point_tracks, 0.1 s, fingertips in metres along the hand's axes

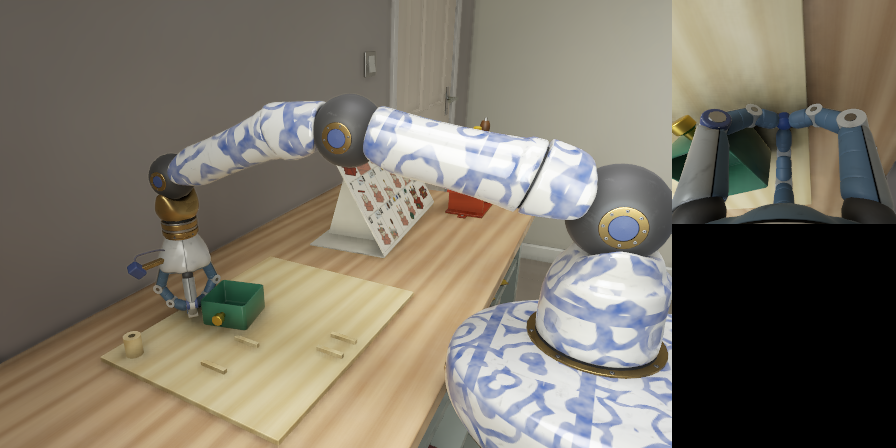R -262 156 900, 2 93 36, -35 -33 88, 13, tips 0 -15 133, 13 7 133, -12 7 133. Base. Camera 475, -2 -94 -35
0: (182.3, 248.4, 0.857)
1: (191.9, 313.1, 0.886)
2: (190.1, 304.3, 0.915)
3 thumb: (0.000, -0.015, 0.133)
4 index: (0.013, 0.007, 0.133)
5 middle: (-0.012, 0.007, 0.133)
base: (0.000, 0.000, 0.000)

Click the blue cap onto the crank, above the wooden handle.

0: (182.3, 248.6, 0.857)
1: (191.5, 311.5, 0.892)
2: (190.5, 306.2, 0.909)
3 thumb: (0.000, -0.005, 0.126)
4 index: (0.000, 0.000, 0.123)
5 middle: (0.001, 0.000, 0.123)
